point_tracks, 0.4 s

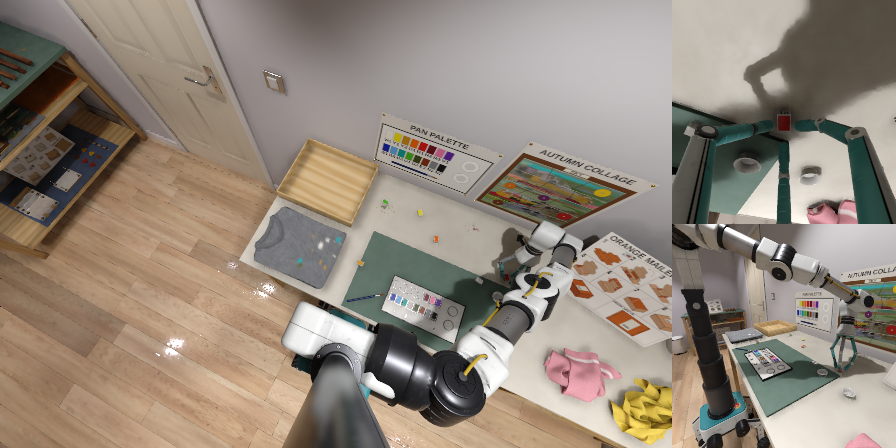R 725 227 1207, 1 66 75, 87 36 -33, 30, tips 0 -22 199, 19 12 200, -16 10 198. Base. Camera 2039, -1 -36 -93
0: (521.7, 261.3, 1.116)
1: (501.8, 274.8, 1.215)
2: (514.6, 279.8, 1.198)
3: (0.000, -0.022, 0.199)
4: (0.019, 0.012, 0.200)
5: (-0.016, 0.010, 0.198)
base: (0.000, 0.000, 0.000)

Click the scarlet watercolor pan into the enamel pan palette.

0: (524.6, 262.5, 1.111)
1: (499.7, 271.5, 1.220)
2: (516.0, 282.8, 1.191)
3: (0.000, -0.033, 0.200)
4: (0.028, 0.016, 0.200)
5: (-0.028, 0.016, 0.200)
